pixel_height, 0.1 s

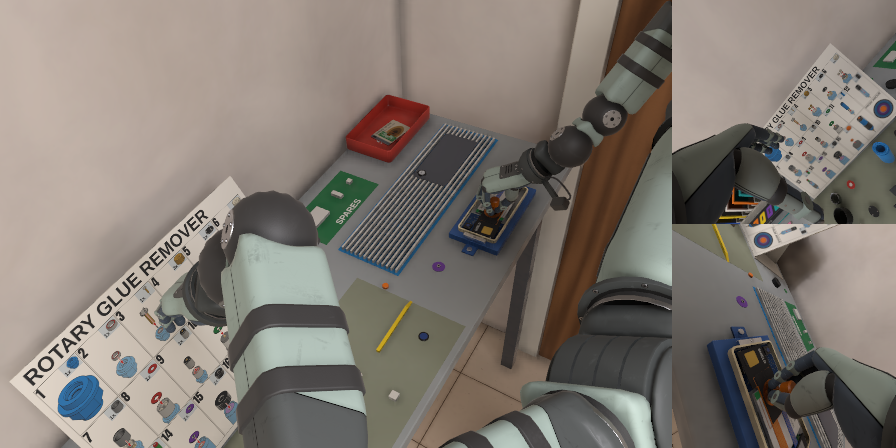R 213 844 838, -6 99 14, -97 -9 22, 0, tips 12 32 103, 20 43 105, 4 43 103, -8 36 47. L -194 547 387, 0 100 0, 84 0 -54, 81, tips 13 10 103, 18 -89 104, 3 -89 105, -11 -90 102. Base. Camera 879, -8 71 70, 99 11 0

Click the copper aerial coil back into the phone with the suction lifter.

R495211023499500497500t502512496i498494497m500495499r500500500 L215327331500500500500 B500500500
